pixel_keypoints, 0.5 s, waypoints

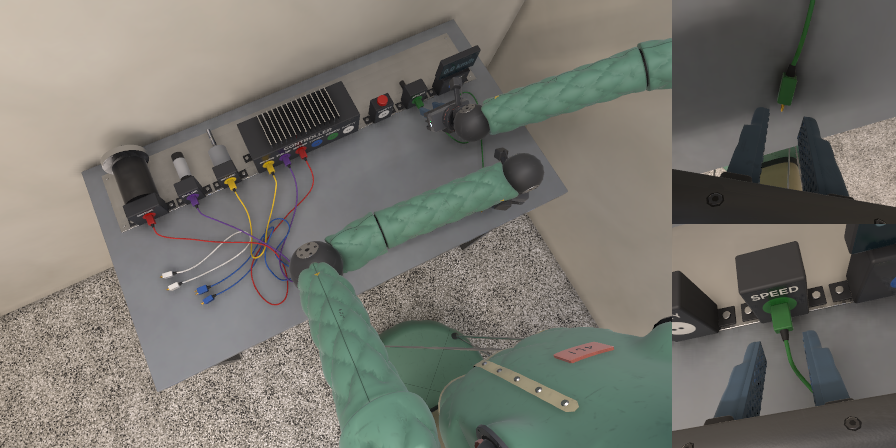R 265 -325 1199, -30 -40 87, 90 -42 12, 31. L 411 -56 1140, -1 27 96, 99 12 -3, 25. Base. Camera 1141, 1 -27 -96

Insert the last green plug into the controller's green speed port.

R615339500584332500600322500 L660454544652477540636474539 B500500500
